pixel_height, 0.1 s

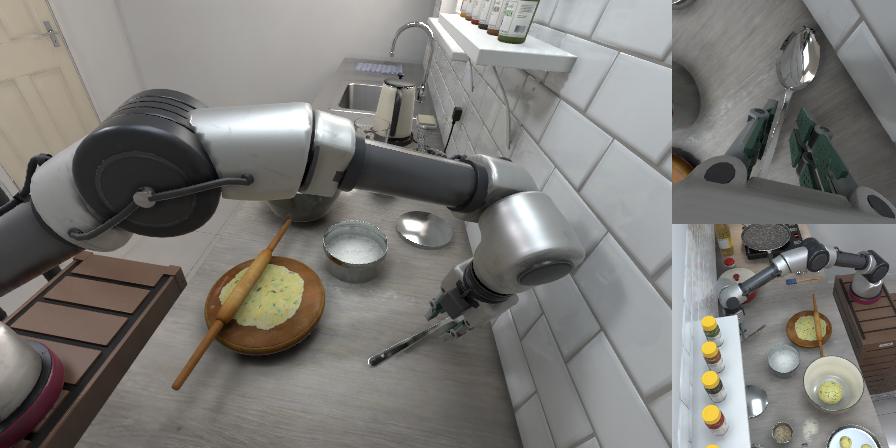R 218 456 314, -2 97 25, 47 23 -85, 28. Camera 515, 3 63 78, 100 -5 0

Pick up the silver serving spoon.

R443319046500499500500
